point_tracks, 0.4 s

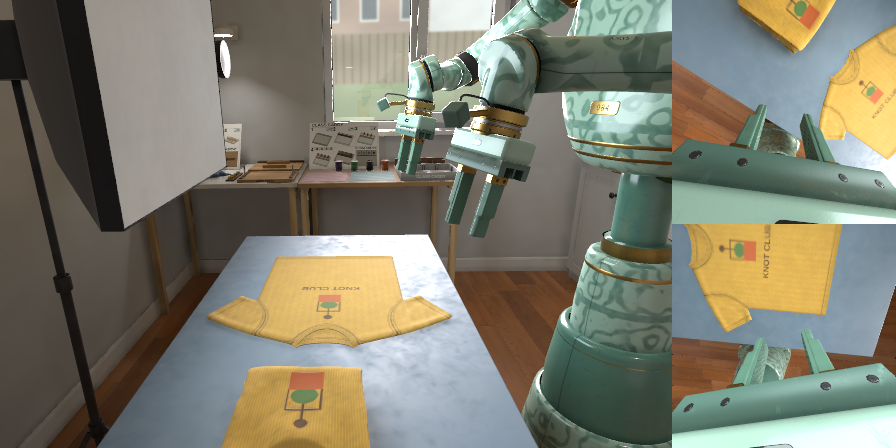R 167 -134 1020, -17 95 25, -28 -29 92, 45. L 180 -3 594, -22 94 26, -35 -32 88, 45. Base. Camera 461, -2 -95 -30
0: (416.4, 115.0, 0.990)
1: (411.4, 168.8, 0.990)
2: (399.7, 164.2, 1.050)
10: (492.9, 134.2, 0.564)
11: (451.4, 213.3, 0.623)
12: (480.3, 228.3, 0.566)
base: (0.000, 0.000, 0.000)

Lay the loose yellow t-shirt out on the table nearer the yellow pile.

0: (416.6, 115.0, 0.989)
1: (411.5, 168.9, 0.989)
2: (399.8, 164.3, 1.048)
10: (493.1, 134.1, 0.561)
11: (451.3, 213.4, 0.621)
12: (479.0, 228.5, 0.563)
